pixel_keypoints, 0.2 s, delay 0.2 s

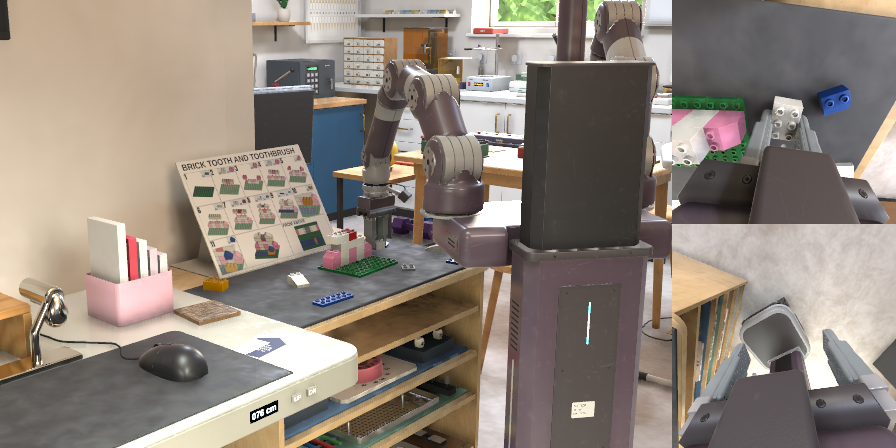R 615 -27 2158, 0 98 22, 99 3 -16, 94. L 103 46 2285, 1 97 23, 73 -16 67, 30. Base. Camera 1319, 0 -97 -23

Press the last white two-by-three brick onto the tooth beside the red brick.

R752409500 L532416478539485472523486484 B500500500
